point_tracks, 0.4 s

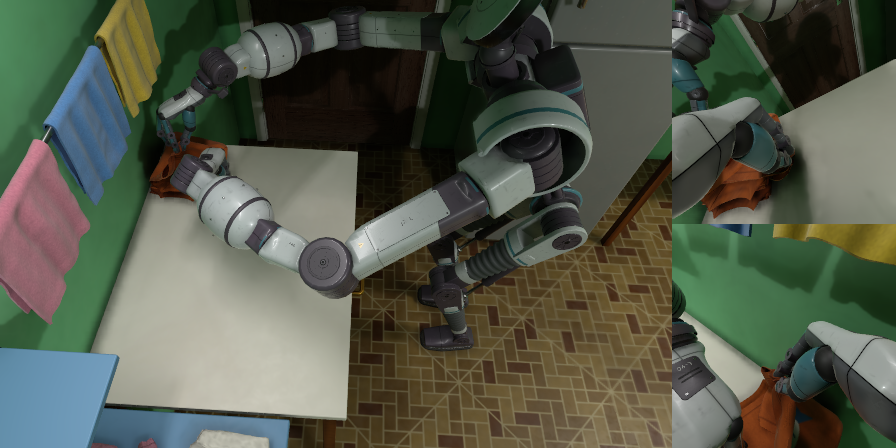R -455 -226 1424, -14 83 54, -93 7 -35, 0, tips 21 45 154, 33 61 155, 6 63 153. L -338 -132 1486, 3 43 90, 6 90 -43, 0, tips 20 -50 154, 32 -63 155, 5 -64 156. Base. Camera 1963, 1 -59 -81
0: (174.9, 103.9, 1.359)
1: (179.8, 144.0, 1.428)
2: (172.5, 144.1, 1.420)
3: (0.021, 0.045, 0.154)
4: (0.033, 0.061, 0.155)
5: (0.006, 0.063, 0.153)
10: (211.8, 157.0, 1.378)
11: (221.8, 181.8, 1.482)
12: (222.0, 176.0, 1.491)
13: (0.020, -0.050, 0.154)
14: (0.032, -0.063, 0.155)
15: (0.005, -0.064, 0.156)
base: (0.000, 0.000, 0.000)

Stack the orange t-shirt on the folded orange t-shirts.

0: (175.0, 103.9, 1.359)
1: (179.9, 144.0, 1.427)
2: (172.6, 144.0, 1.420)
3: (0.025, 0.074, 0.142)
4: (0.028, 0.043, 0.147)
5: (0.007, 0.056, 0.150)
10: (204.3, 156.0, 1.362)
11: (219.9, 178.4, 1.469)
12: (218.8, 172.7, 1.477)
13: (0.024, -0.079, 0.142)
14: (0.029, -0.047, 0.147)
15: (0.007, -0.053, 0.150)
